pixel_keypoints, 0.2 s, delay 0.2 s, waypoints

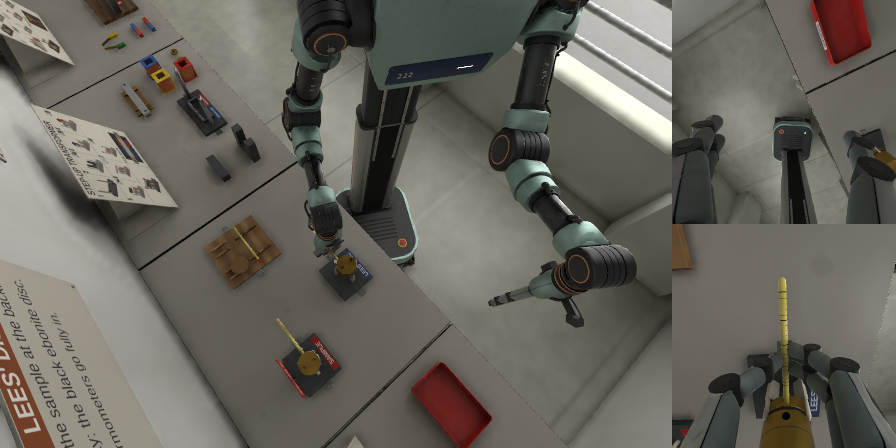R -24 78 1076, 0 39 92, 76 -60 25, 1, tips 0 -9 145, 12 10 146, -12 10 147. L 429 162 774, 0 39 92, -98 17 -7, 126, tips 0 75 145, 12 -74 147, -12 -74 147. Base. Camera 1084, 0 -39 -92

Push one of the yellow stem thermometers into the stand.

R493519497492541499495538496t500512495i500491496m500488495 L719587500657615500718597500 B500500500
